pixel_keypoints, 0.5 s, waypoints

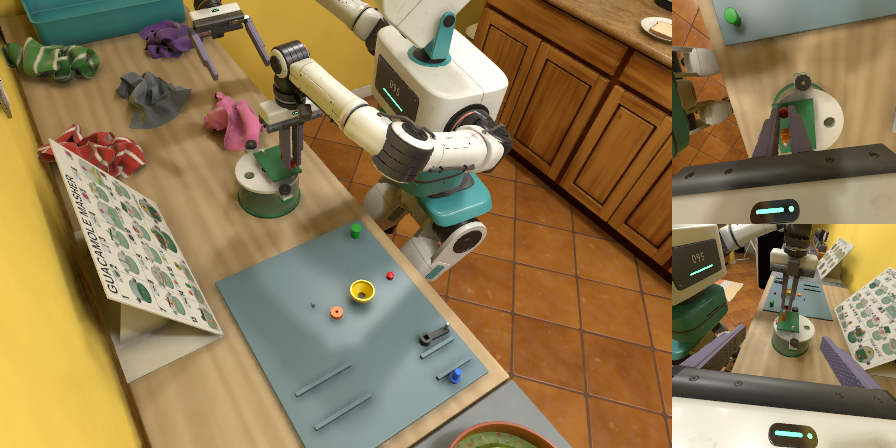R -235 -388 1187, 46 87 -16, -84 38 -39, 128. L -103 -147 1122, -6 66 75, -85 36 -38, 15. Base. Camera 893, 6 -66 -75

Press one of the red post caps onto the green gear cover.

L454350510451414512459410507 B500500500
